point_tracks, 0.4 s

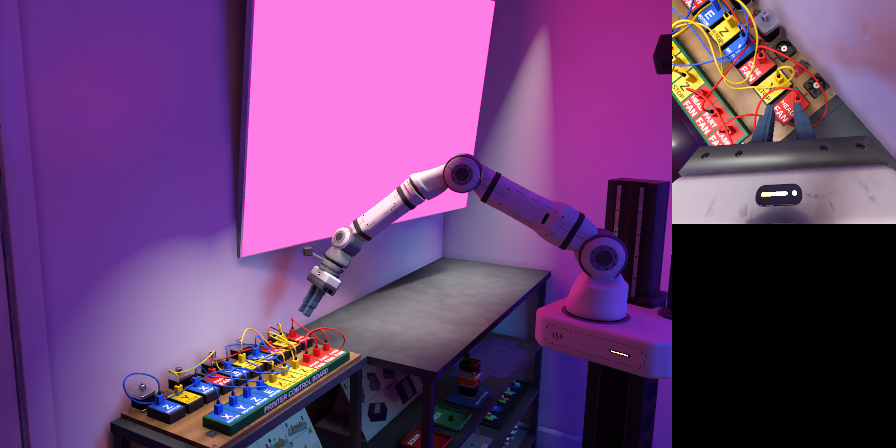R -85 241 1709, -52 85 -6, -38 -16 91, 25. Base. Camera 654, 0 -98 -18
0: (327.0, 272.4, 1.717)
1: (307.4, 311.6, 1.689)
2: (302.0, 306.9, 1.729)
base: (0.000, 0.000, 0.000)

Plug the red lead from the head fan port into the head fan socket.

0: (336.9, 276.8, 1.608)
1: (308.6, 314.2, 1.595)
2: (307.1, 308.4, 1.639)
base: (0.000, 0.000, 0.001)
